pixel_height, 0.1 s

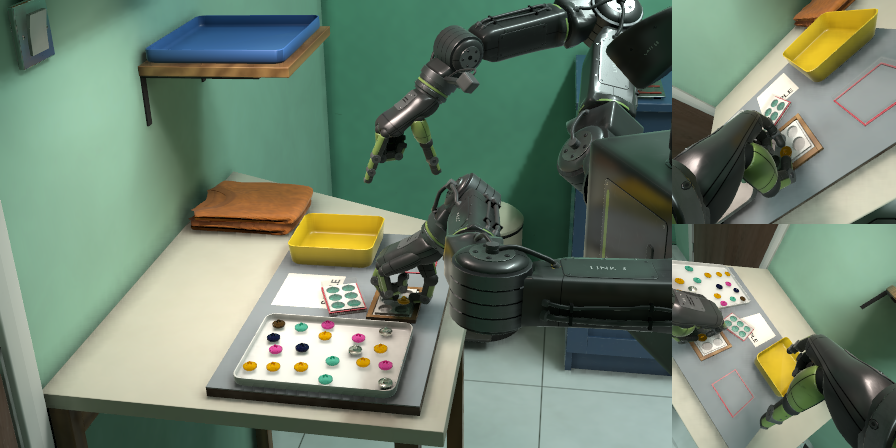R 80 579 1461, 0 100 0, -98 0 -21, 72, tips 15 -12 123, 15 105 124, 6 43 74, -10 40 66, -21 39 60. L 67 730 1284, -4 100 1, 95 4 -31, 7, tips 18 -31 107, 18 -61 109, 6 -44 66, -10 -41 59, -21 -40 53. Base. Camera 752, -2 42 91, 100 5 0

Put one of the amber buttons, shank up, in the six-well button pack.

R401172173500500500499t500500500i500500500m500500500r500499500l500501500 L402303021500500500511t499509501i499491500m500500502r500500502l501500501 B500500500
